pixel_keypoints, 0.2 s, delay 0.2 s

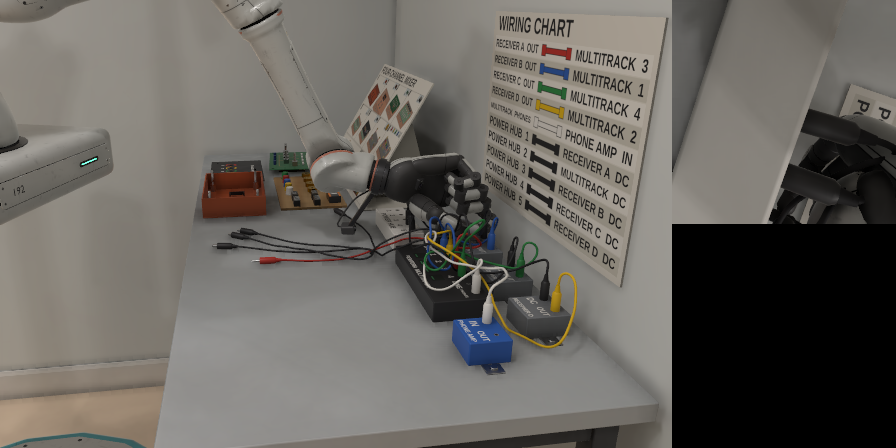R 257 11 1051, 65 53 -54, 74 -29 60, 0, tips 23 53 155, 26 78 158, 9 64 89, -14 61 79, -31 60 72. Base. Camera 422, 0 -94 -34

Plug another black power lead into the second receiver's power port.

R595458502643514503650509503t503516492i503484490r500499501l500500500 B500500500
